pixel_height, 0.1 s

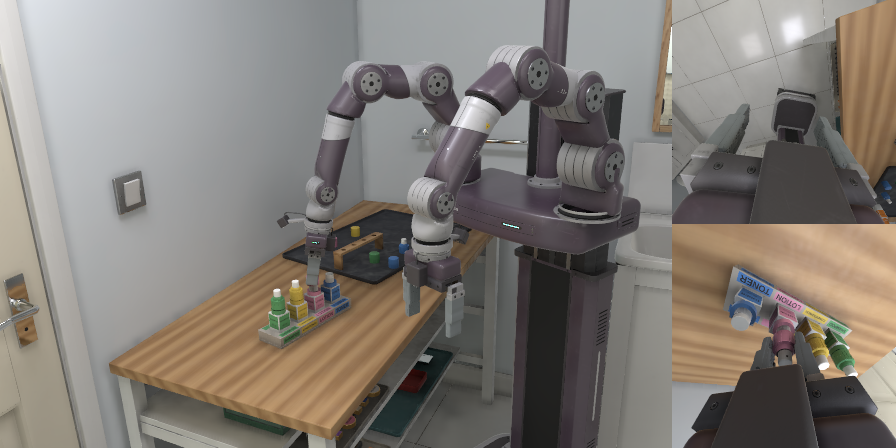R -90 626 1433, -16 99 -3, -2 -3 -100, 31. L 146 530 1006, 0 100 0, -58 0 82, 94. Base. Camera 742, -2 32 95, 100 5 0

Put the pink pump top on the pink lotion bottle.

R312277113500518499490 L431317212
